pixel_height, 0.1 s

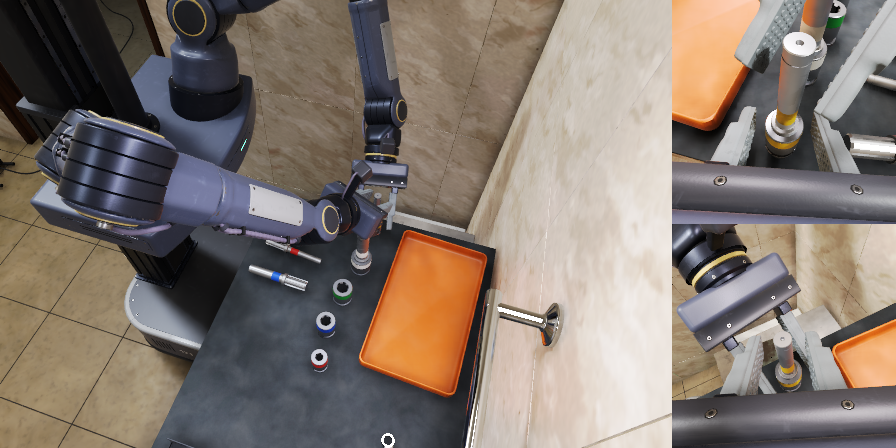R 80 738 541, 52 59 61, 76 0 -65, 36. L 81 808 540, -9 58 -81, -99 -1 11, 48. Camera 844, 0 83 55, 100 0 0

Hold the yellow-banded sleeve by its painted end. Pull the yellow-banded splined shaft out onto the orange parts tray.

R376200106500500500464 L373221036500500499465
